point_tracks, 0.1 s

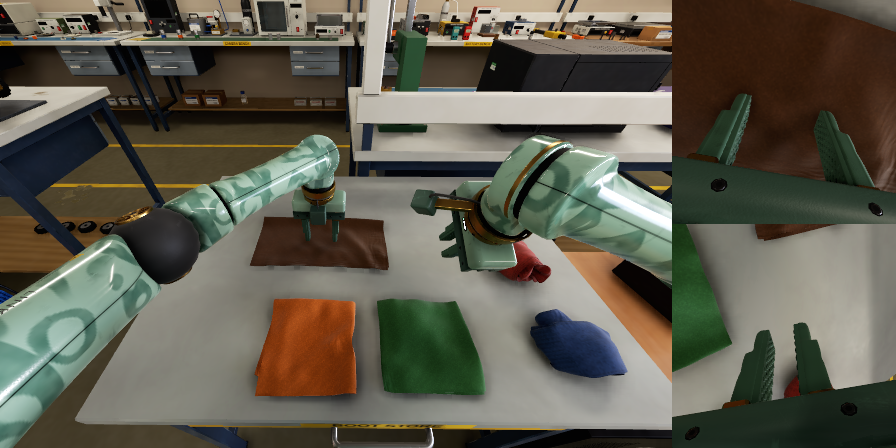R 188 34 425, 0 32 95, 0 -95 32, 18. L -35 28 622, 0 73 69, 100 2 -3, 54. Base. Head 0 43. Camera 1268, 0 -73 -68
0: (489.1, 219.4, 0.311)
1: (449.7, 254.8, 0.419)
2: (446.4, 232.6, 0.431)
10: (318.1, 195.0, 0.540)
11: (335.7, 235.0, 0.621)
12: (305.3, 234.2, 0.623)
base: (0.000, 0.000, 0.000)
head: (0.000, 0.752)

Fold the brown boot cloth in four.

0: (489.0, 219.4, 0.311)
1: (449.6, 254.8, 0.419)
2: (446.4, 232.6, 0.431)
10: (318.2, 196.1, 0.541)
11: (335.9, 235.9, 0.622)
12: (305.3, 235.1, 0.625)
